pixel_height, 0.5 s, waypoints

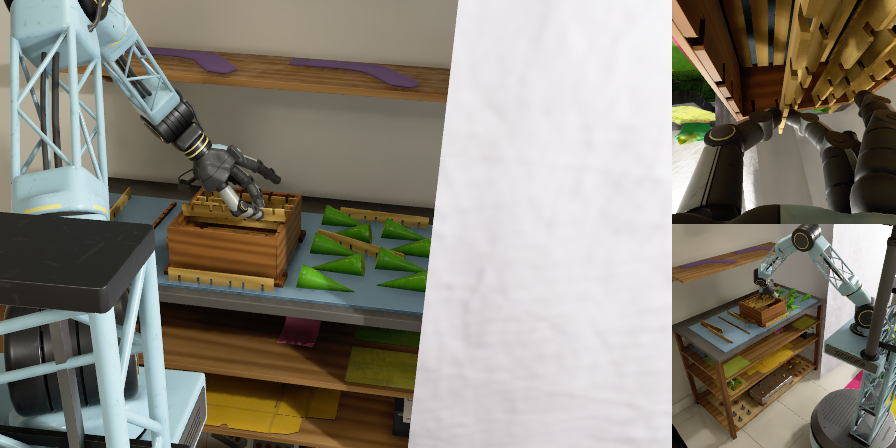R -150 622 1379, 63 76 13, 8 -23 97, 0, tips 0 -13 175, 30 94 176, 0 9 178, -30 94 177. Base. Camera 781, 2 43 90, 100 -4 0

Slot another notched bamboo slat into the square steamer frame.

R255212146500500505500t500512495i500501500m500481491r500500500
